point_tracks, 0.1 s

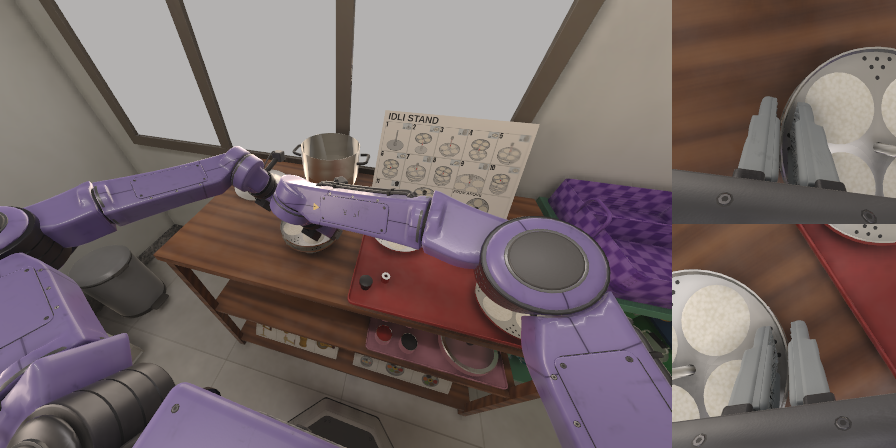R -5 20 592, 32 31 90, 79 43 -43, 14. L -134 -52 664, 32 31 90, 79 43 -43, 14. Base. Head 17 45. Camera 1285, 0 -71 -71
0: (314.6, 215.2, 0.485)
1: (328.0, 227.7, 0.600)
2: (338.0, 233.4, 0.585)
10: (265.6, 187.2, 0.556)
11: (293.8, 207.9, 0.657)
12: (285.8, 203.4, 0.671)
base: (0.000, 0.000, 0.000)
head: (0.296, 0.785)

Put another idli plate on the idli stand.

0: (315.7, 210.6, 0.474)
1: (326.5, 223.3, 0.592)
2: (341.7, 231.6, 0.571)
10: (264.2, 184.6, 0.549)
11: (292.9, 205.9, 0.650)
12: (284.9, 201.4, 0.664)
